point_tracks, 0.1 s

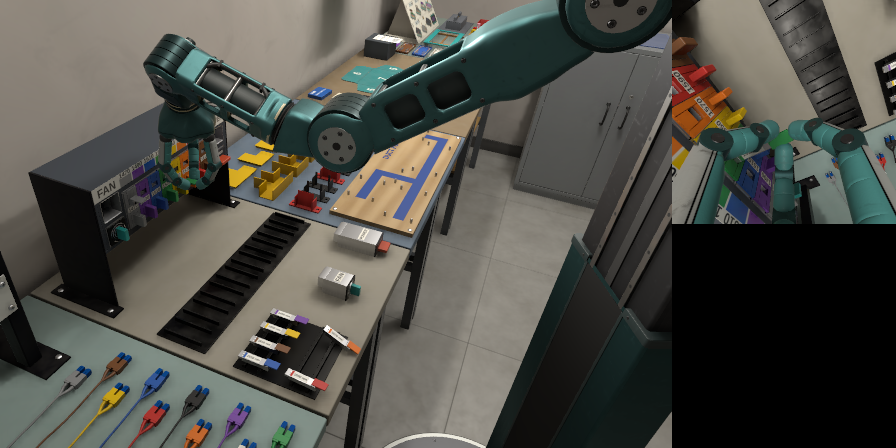R -255 -80 915, -7 81 58, 14 59 -80, 13, tips 0 -14 152, 12 7 152, -14 8 152. Base. Camera 684, 7 -81 -58
0: (185.7, 115.7, 0.845)
1: (193.3, 173.6, 0.928)
2: (191.9, 183.0, 0.902)
3: (0.000, -0.014, 0.152)
4: (0.012, 0.007, 0.152)
5: (-0.014, 0.008, 0.152)
base: (0.000, 0.000, 0.000)

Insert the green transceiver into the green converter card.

0: (184.2, 115.2, 0.844)
1: (191.8, 174.9, 0.922)
2: (190.8, 180.8, 0.906)
3: (0.000, -0.010, 0.150)
4: (0.010, 0.006, 0.151)
5: (-0.009, 0.003, 0.149)
